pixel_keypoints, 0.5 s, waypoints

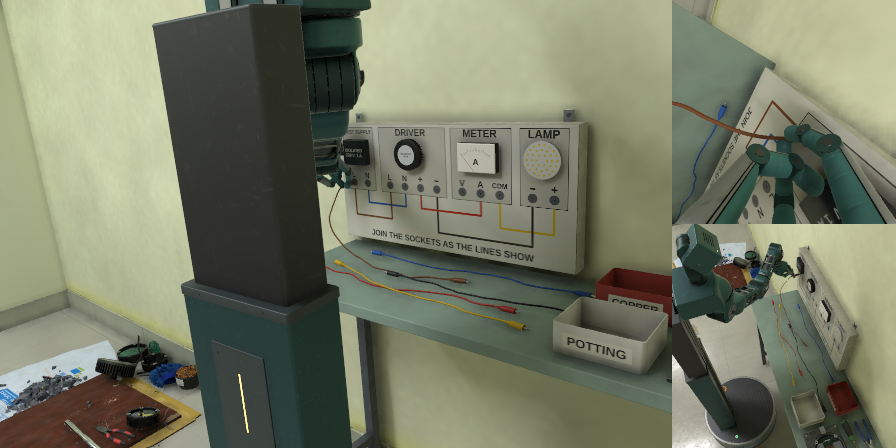R 19 -109 1607, 53 54 66, 44 -84 33, 16, tips 0 29 105, 8 5 153, -9 5 153. Base. Camera 1357, -9 -96 -26

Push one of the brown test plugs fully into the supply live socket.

R486401507508443508511433505t500500500i490494491m513493490 B500500500
